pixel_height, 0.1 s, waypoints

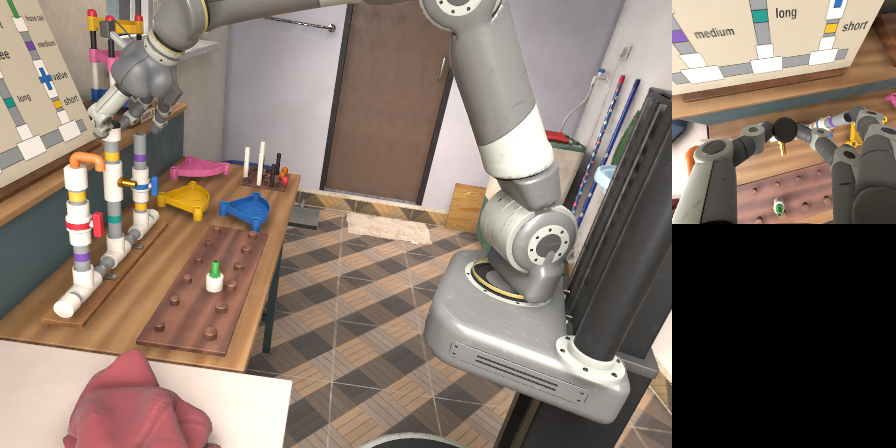R -365 259 853, -54 81 20, 29 -5 96, 25, tips 0 -25 175, 30 94 176, 0 24 177, -30 95 176. Base. Camera 544, 7 42 91, 99 -15 0

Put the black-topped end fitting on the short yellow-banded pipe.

R113130275499501500486t500527488i500500501m500461481r500500500 B501500500
